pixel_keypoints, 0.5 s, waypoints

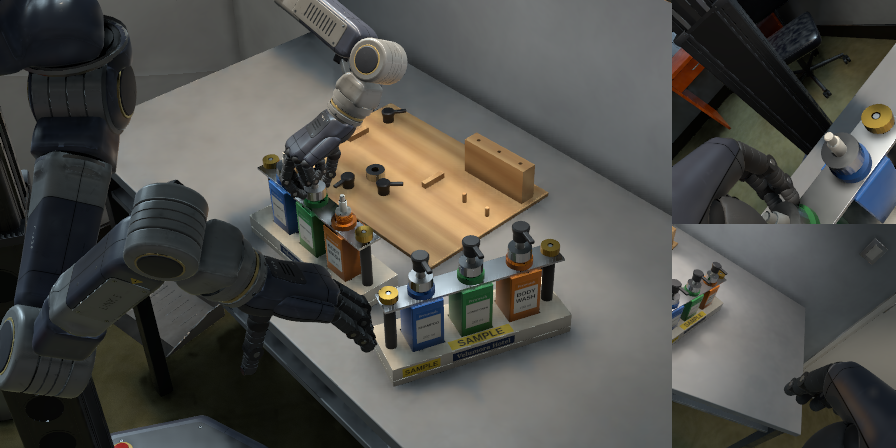R -34 125 1084, 7 77 63, 92 -29 26, 96, tips 15 -12 123, 21 106 124, 4 106 125, -13 107 122, -28 104 102. L -35 -63 1681, 7 78 63, 95 -24 19, 24, tips 20 -27 124, 24 -65 125, 5 -69 125, -10 -43 56, -22 -41 51. Base. Camera 1160, -7 -77 -63

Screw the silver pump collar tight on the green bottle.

R455551500 L472348499493434500462449497t502505500i500493500m500496500r500502500l500500501 B500500500
